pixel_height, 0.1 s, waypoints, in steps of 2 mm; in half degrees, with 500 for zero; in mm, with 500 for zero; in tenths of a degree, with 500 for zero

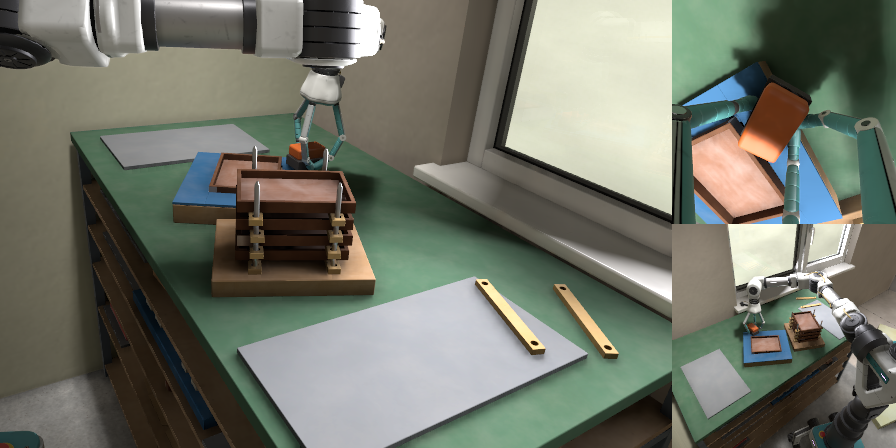R -23 433 1170, -10 99 4, 57 9 -82, 37, tips 0 -40 199, 6 17 194, -5 17 194. Base. Camera 1290, 4 44 90, 100 -8 0

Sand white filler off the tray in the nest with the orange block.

R301162428500501500486t500535491i489480492m510478492 B500500500
